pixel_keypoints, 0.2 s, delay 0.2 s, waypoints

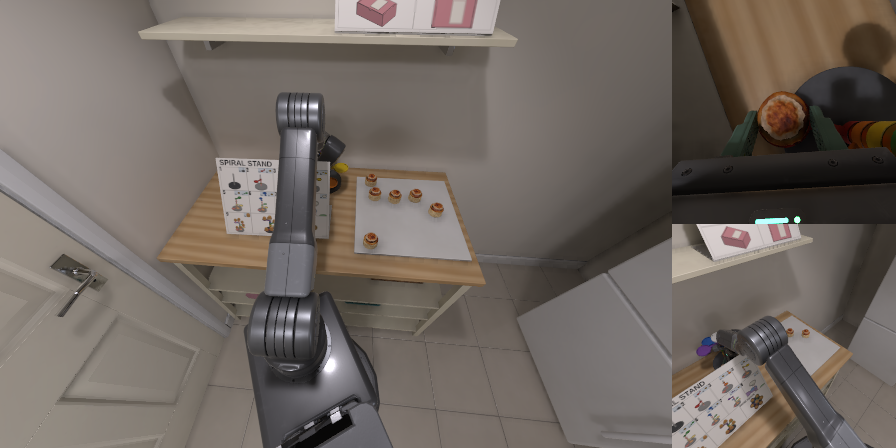R -113 -196 1038, -47 42 78, 35 -72 60, 57. Base. Head -24 50. Camera 1578, 0 -64 -77

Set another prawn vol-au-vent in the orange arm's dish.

R486413500470445497479427504 B500500500 E500500
